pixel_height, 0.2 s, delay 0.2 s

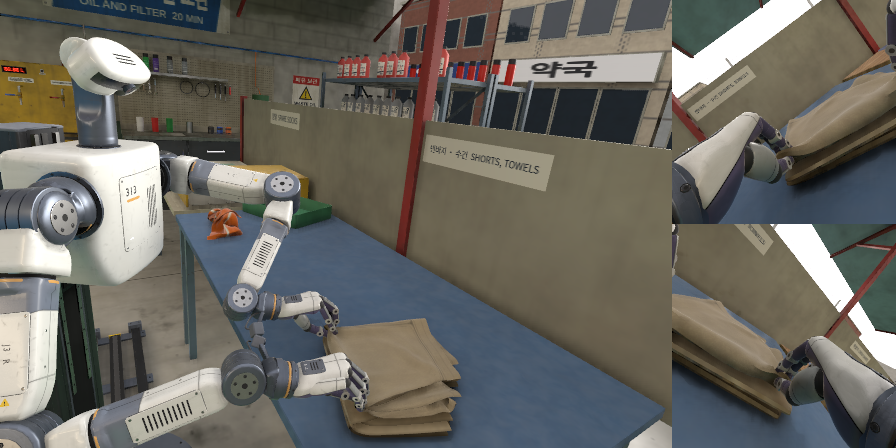R 78 522 593, 63 76 16, 74 -65 18, 0, tips 17 42 123, 23 57 127, 5 55 126, -13 48 122, -27 49 109. L 26 520 796, 64 75 16, -73 66 -18, 3, tips 15 -39 123, 22 -56 127, 4 -58 124, -13 -51 123, -27 -85 110. Base. Camera 580, 2 30 95, 100 -8 0

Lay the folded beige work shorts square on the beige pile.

R354392062499500505547t498471502i497522498m499522499r501529500l499527501 L328329062498500504545t500526501i499477498m500481501r499479500l500506499 B500500500
